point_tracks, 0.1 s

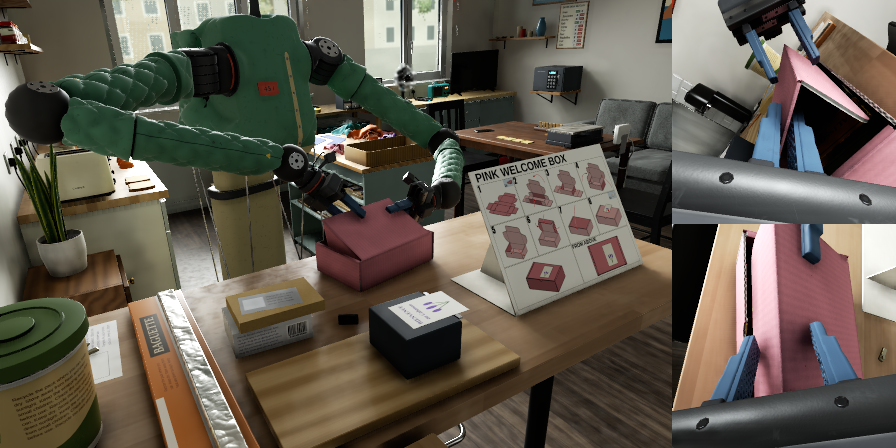R 43 -19 1179, 72 59 36, 61 -30 -74, 48. L 140 -31 1215, -80 26 -54, -18 76 63, 8. Base. Camera 526, -5 -93 -36
0: (316.7, 185.7, 1.136)
1: (343.8, 219.5, 1.204)
2: (361.2, 211.1, 1.154)
10: (422.2, 200.1, 1.280)
11: (388.1, 215.2, 1.224)
12: (390.8, 206.8, 1.206)
base: (0.000, 0.000, 0.000)

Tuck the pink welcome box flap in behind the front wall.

0: (316.5, 187.2, 1.138)
1: (343.6, 221.1, 1.206)
2: (360.9, 212.6, 1.156)
10: (421.8, 201.3, 1.282)
11: (387.9, 216.1, 1.225)
12: (390.2, 208.2, 1.209)
